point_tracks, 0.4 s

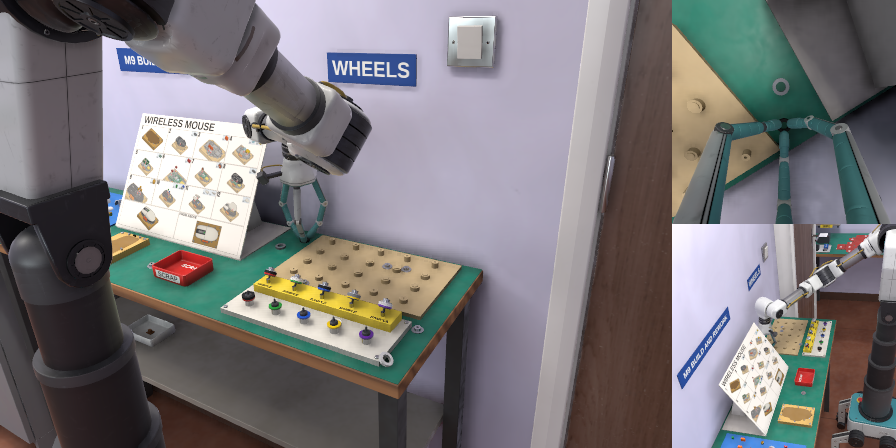R -73 27 1265, 6 86 51, 9 -51 85, 11, tips 0 -11 198, 11 6 199, -10 6 199. Camera 545, -5 -91 -40
0: (299.0, 188.6, 1.204)
1: (302.7, 237.9, 1.252)
2: (304.5, 230.9, 1.278)
3: (0.000, -0.011, 0.198)
4: (0.011, 0.006, 0.199)
5: (-0.010, 0.006, 0.199)

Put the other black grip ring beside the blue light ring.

0: (297.5, 176.3, 1.144)
1: (301.6, 227.7, 1.194)
2: (302.9, 223.2, 1.212)
3: (0.000, -0.004, 0.196)
4: (-0.001, -0.001, 0.194)
5: (0.003, -0.002, 0.194)
